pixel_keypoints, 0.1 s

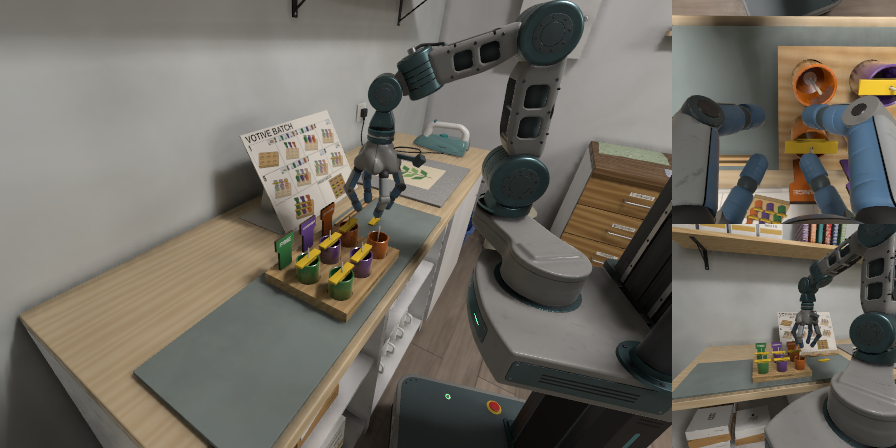R 92 -50 808, -4 86 51, -97 8 -21, 54, tips 0 -37 157, 36 0 158, 0 36 158, -37 0 157. Camera 520, 5 -85 -52

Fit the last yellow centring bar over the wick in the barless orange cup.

R543399564552462562523465560t500500500i500500500m500500500r500500500
